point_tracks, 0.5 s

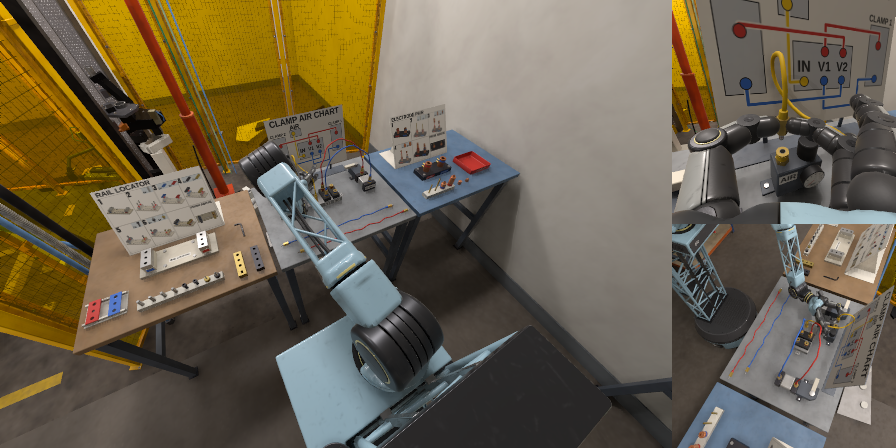R -206 -271 1257, -10 -77 63, 100 -7 7, 6, tips 0 -17 158, 30 95 177, 0 12 160, -30 100 175. Camera 928, 0 -64 -77
0: (296.0, 187.2, 1.182)
1: (293.7, 172.0, 1.256)
2: (298.7, 171.7, 1.258)
3: (0.000, -0.017, 0.158)
4: (0.030, 0.095, 0.177)
5: (0.000, 0.012, 0.160)
6: (-0.030, 0.100, 0.175)

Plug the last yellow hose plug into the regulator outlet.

0: (296.3, 186.6, 1.183)
1: (294.6, 171.6, 1.259)
2: (298.4, 171.4, 1.260)
3: (0.000, 0.001, 0.146)
5: (0.000, -0.017, 0.140)
